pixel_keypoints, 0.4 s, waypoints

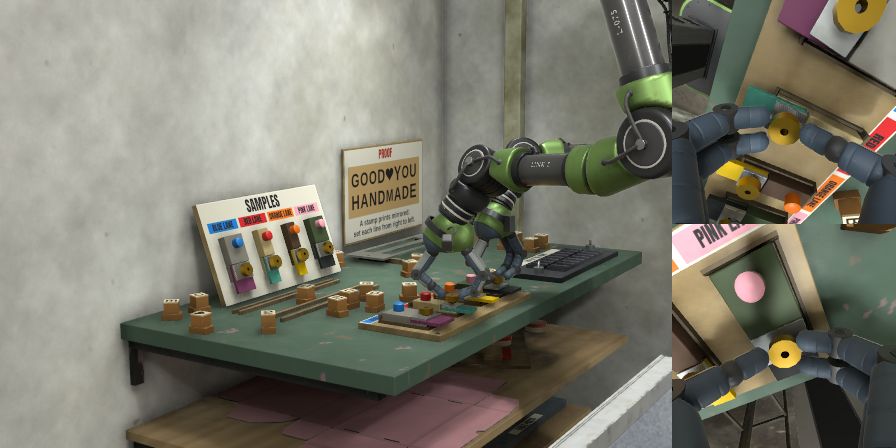R 307 109 1833, 6 98 19, 80 -16 57, 21, tips 0 -20 128, 12 18 130, -12 19 130. L 205 133 1686, 7 99 14, -97 4 25, 22, tips 0 20 129, 12 -19 130, -12 -19 130. Base. Camera 435, -1 -99 -16

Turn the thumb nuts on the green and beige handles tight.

R660491499662587494654578506t500500500i500503500m500501500 L613511496606614487622605514t500500499i500499500m500499500 B500500500
